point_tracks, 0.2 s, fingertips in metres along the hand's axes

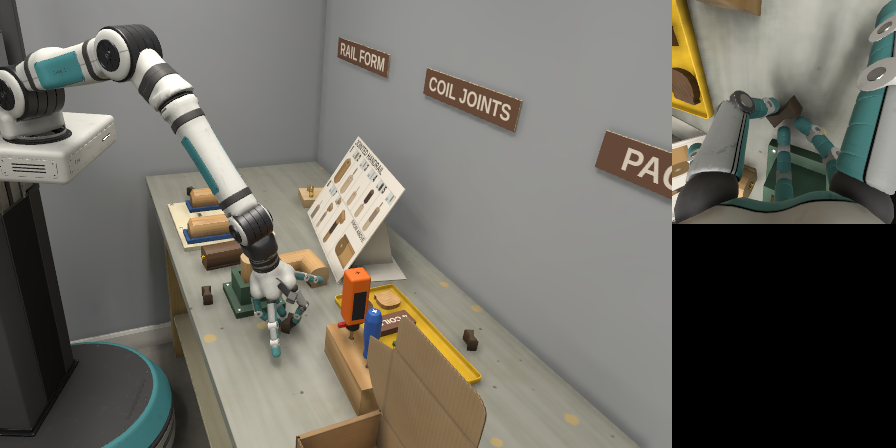R -110 207 1146, 23 82 53, -90 -2 43, 29, tips 0 -23 146, 113 -37 129, 13 18 147, -13 18 147, -113 -37 129. Base. Camera 1520, 7 -89 -45
0: (269.7, 274.4, 1.083)
1: (295.1, 316.7, 1.136)
2: (276.1, 314.5, 1.156)
3 thumb: (0.000, -0.023, 0.146)
4 index: (0.113, -0.037, 0.129)
5 middle: (0.013, 0.018, 0.147)
6 ring: (-0.013, 0.018, 0.147)
7 little: (-0.113, -0.037, 0.129)
base: (0.000, 0.000, 0.000)

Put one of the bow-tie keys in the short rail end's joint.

0: (270.4, 276.3, 1.086)
1: (295.9, 318.4, 1.139)
2: (276.8, 316.2, 1.160)
3 thumb: (0.000, -0.023, 0.147)
4 index: (0.112, -0.037, 0.129)
5 middle: (0.013, 0.019, 0.147)
